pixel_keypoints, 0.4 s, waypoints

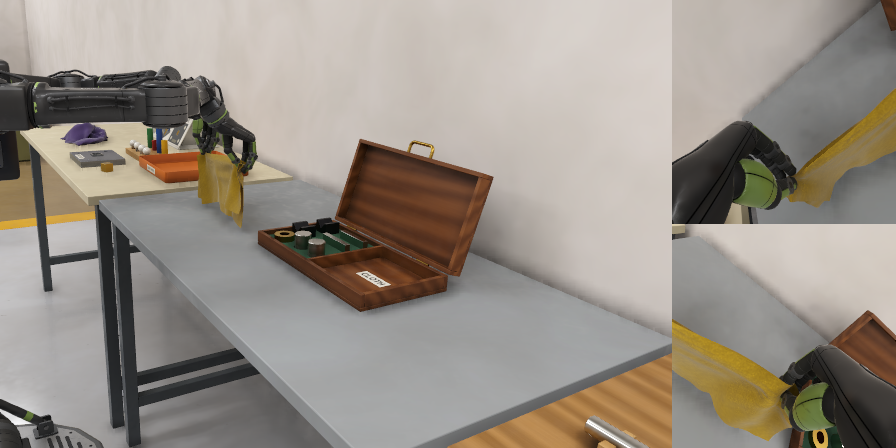R -256 -147 1655, -4 96 29, 85 -12 51, 0, tips 11 53 118, 21 55 125, 4 60 126, -12 52 122, -28 53 110. L -378 -215 1847, -4 96 29, -85 11 -51, 0, tips 15 -38 124, 21 -52 126, 4 -53 125, -12 -47 122, -28 -49 109. Base. Camera 522, 4 -96 -29

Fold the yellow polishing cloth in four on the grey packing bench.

R385354486385424489392422489t508521487i498479490m501486493r500500500l500501500 L351335488352399490359397490t500498499i500502499m500501499r500500500l500500500 B500500500
